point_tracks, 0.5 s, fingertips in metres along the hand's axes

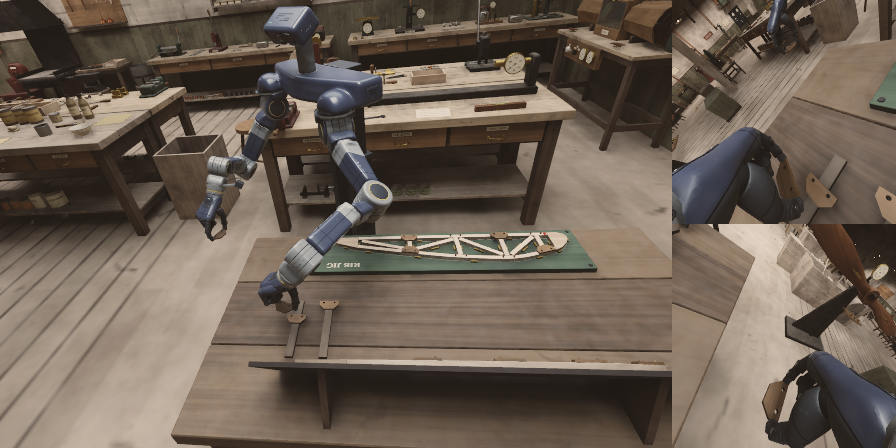R -427 31 1284, 10 80 59, -46 56 -69, 33, tips 15 14 124, 15 80 125, 7 45 63, -10 43 56, -22 42 51. L -143 216 973, 11 81 57, 88 19 -44, 34, tips 15 -12 124, 16 -77 125, 6 -44 69, -10 -40 61, -21 -39 55. Base. Camera 807, -10 -81 -58
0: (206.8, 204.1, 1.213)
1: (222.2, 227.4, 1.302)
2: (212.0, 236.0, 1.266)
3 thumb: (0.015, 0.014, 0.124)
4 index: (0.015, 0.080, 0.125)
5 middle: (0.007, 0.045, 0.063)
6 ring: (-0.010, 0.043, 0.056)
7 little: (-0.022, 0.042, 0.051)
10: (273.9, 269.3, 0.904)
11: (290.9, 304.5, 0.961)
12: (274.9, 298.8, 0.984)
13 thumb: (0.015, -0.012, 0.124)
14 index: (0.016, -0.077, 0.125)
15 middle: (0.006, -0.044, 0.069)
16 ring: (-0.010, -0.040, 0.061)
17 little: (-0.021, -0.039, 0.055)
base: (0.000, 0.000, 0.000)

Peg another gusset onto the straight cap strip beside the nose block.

0: (219.8, 220.1, 1.125)
1: (230.7, 245.4, 1.211)
2: (229.8, 252.5, 1.180)
3 thumb: (0.016, 0.029, 0.122)
4 index: (0.016, 0.065, 0.123)
5 middle: (0.007, 0.044, 0.063)
7 little: (-0.021, 0.041, 0.051)
10: (268.4, 239.4, 1.002)
11: (279.4, 274.0, 1.058)
12: (274.4, 266.7, 1.086)
13 thumb: (0.016, -0.027, 0.123)
14 index: (0.017, -0.062, 0.123)
15 middle: (0.006, -0.044, 0.064)
16 ring: (-0.010, -0.041, 0.058)
17 little: (-0.021, -0.040, 0.053)
